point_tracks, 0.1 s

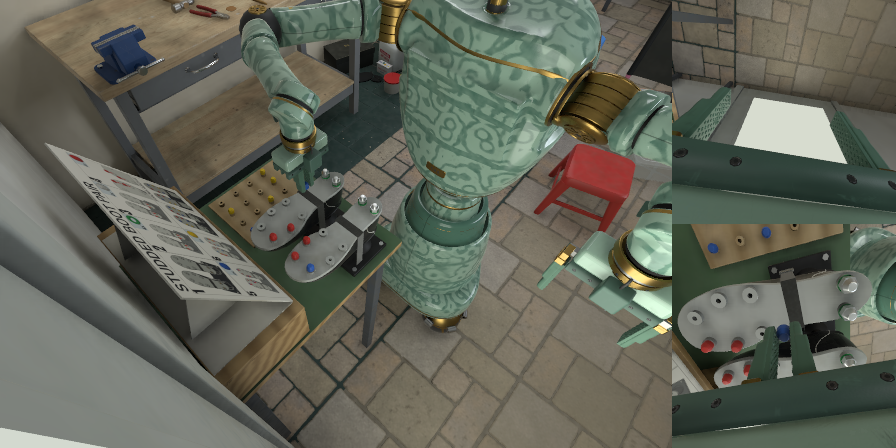R -68 -90 843, 2 57 82, 69 -61 40, 14. L 355 120 545, 3 58 82, 69 58 -43, 110. Base. Camera 830, -2 -58 -82
0: (298.5, 141.9, 0.744)
1: (298.4, 186.6, 0.836)
2: (309.6, 177.9, 0.849)
10: (635.8, 266.4, 0.447)
11: (630.5, 339.6, 0.517)
12: (541.9, 277.7, 0.574)
base: (0.000, 0.000, 0.000)

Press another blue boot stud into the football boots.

0: (308.3, 159.8, 0.719)
1: (309.5, 202.3, 0.813)
2: (316.2, 196.9, 0.821)
10: (636.2, 266.7, 0.447)
11: (630.6, 339.8, 0.517)
12: (542.1, 277.9, 0.573)
